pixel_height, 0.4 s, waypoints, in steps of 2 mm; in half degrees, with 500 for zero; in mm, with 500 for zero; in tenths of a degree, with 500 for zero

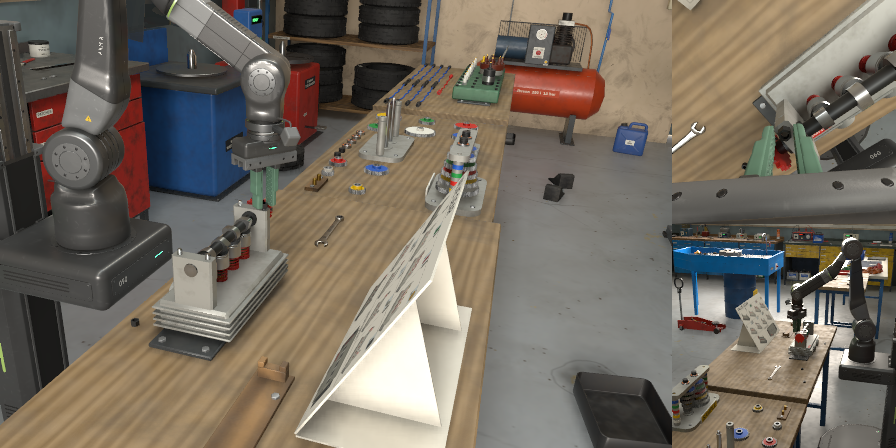R -111 418 1067, 0 100 0, -76 0 -65, 19. Base. Camera 1400, 2 40 92, 100 -5 0

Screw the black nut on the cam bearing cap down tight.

R263199491500483499481 B500500500
